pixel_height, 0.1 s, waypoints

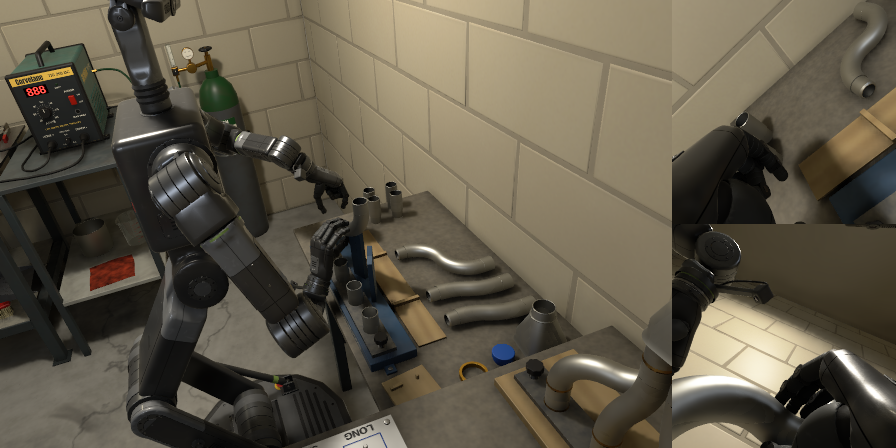R -79 716 1096, 74 -20 65, -27 -96 0, 32, tips 15 22 125, 21 70 126, 4 69 126, -12 72 122, -27 65 109. L -109 751 1275, 0 100 1, -97 0 -24, 26, tips 15 -18 124, 15 -75 125, 6 -43 75, -10 -40 66, -21 -39 60. Base. Camera 876, -7 53 84, 99 13 0

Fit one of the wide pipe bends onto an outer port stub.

R342230159500500500505t500497500i500503500m500503500r500504500l500504501 L333206126499499500499t500500500i500500500m500500500r500500500l500500500 B499500500
